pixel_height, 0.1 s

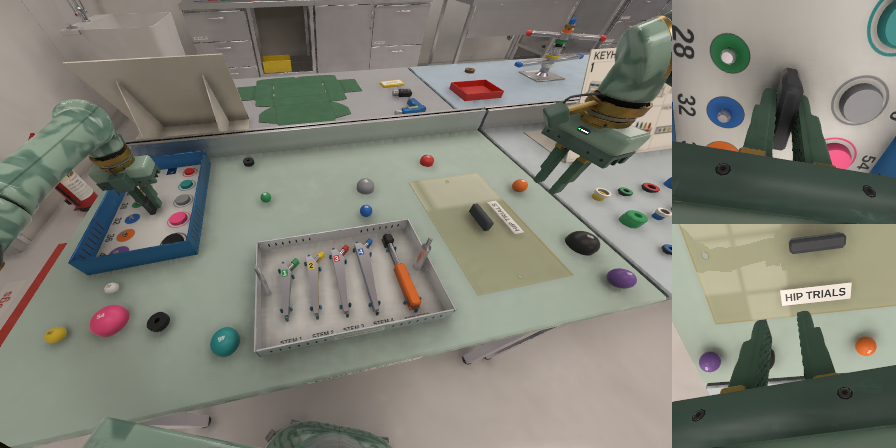R 406 295 356, 1 100 0, -31 1 95, 24. L -471 433 438, 0 100 1, 97 0 24, 15. Base. Camera 456, 0 76 65, 100 0 0

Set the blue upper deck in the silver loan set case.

R549180161 L151202023500500500485 B500500500
